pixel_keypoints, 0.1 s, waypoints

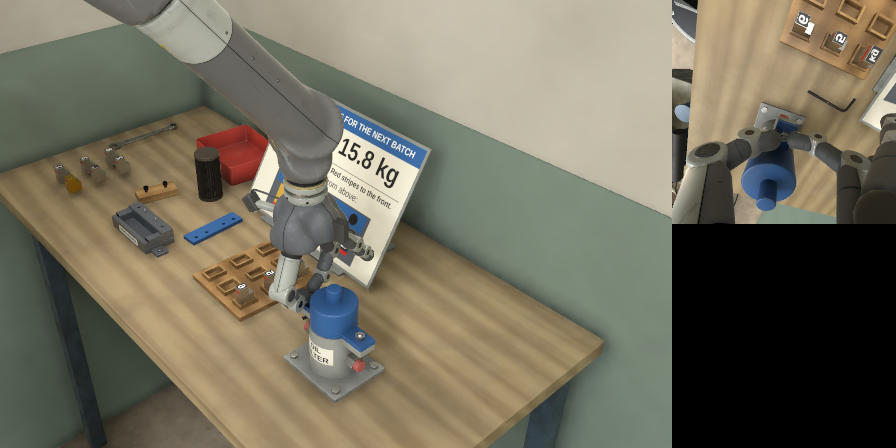R -41 106 1128, 0 83 56, 52 -47 71, 6, tips 0 -16 158, 30 122 159, 0 14 161, -30 124 158. Base. Camera 818, 0 -83 -56

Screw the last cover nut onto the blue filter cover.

R470505500468610502474599498t500501499i500502498m500497499r500501499 B500500500
